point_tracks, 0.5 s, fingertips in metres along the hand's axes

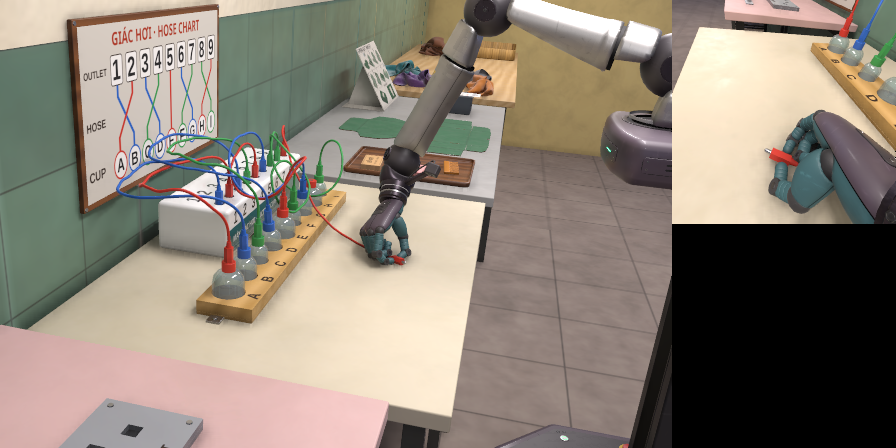R 120 84 1419, 25 97 2, -72 20 -66, 5, tips 19 32 105, 18 59 107, 6 44 74, -10 41 66, -21 39 59. Base. Camera 566, 6 -93 -35
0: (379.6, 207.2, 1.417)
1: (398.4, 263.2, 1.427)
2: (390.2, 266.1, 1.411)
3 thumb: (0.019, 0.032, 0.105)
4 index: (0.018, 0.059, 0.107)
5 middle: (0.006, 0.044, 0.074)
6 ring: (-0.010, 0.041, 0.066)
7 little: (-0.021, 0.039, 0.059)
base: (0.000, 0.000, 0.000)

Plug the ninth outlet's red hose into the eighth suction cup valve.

0: (380.2, 209.3, 1.419)
1: (398.4, 265.4, 1.428)
2: (391.9, 267.8, 1.414)
3 thumb: (0.020, 0.051, 0.097)
4 index: (0.022, 0.045, 0.098)
5 middle: (0.006, 0.044, 0.069)
6 ring: (-0.010, 0.040, 0.061)
7 little: (-0.020, 0.040, 0.055)
